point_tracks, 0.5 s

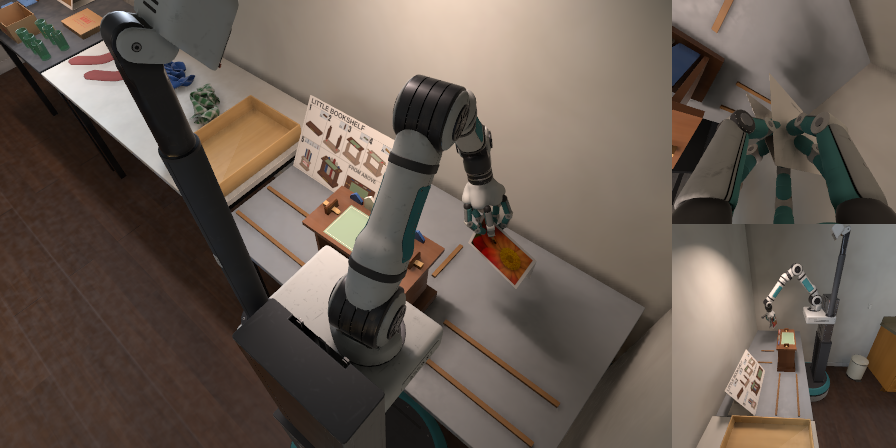R 402 9 1221, 32 80 52, 47 34 -81, 25, tips 0 -20 145, 18 -6 144, 13 16 145, -12 16 145, -17 -6 144. Base. Camera 1365, -9 -60 -79
0: (481.4, 188.1, 1.159)
1: (482.3, 223.4, 1.239)
2: (494.9, 229.3, 1.203)
3: (0.000, -0.020, 0.145)
4: (0.018, -0.006, 0.144)
5: (0.013, 0.016, 0.145)
6: (-0.012, 0.016, 0.145)
7: (-0.017, -0.006, 0.144)
base: (0.000, 0.000, 0.000)

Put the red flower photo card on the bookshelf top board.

0: (443.6, 173.9, 1.118)
1: (449.5, 212.3, 1.191)
2: (458.0, 215.7, 1.168)
3: (0.000, -0.019, 0.144)
4: (0.018, -0.006, 0.143)
5: (0.010, 0.014, 0.144)
6: (-0.009, 0.015, 0.144)
7: (-0.018, -0.006, 0.144)
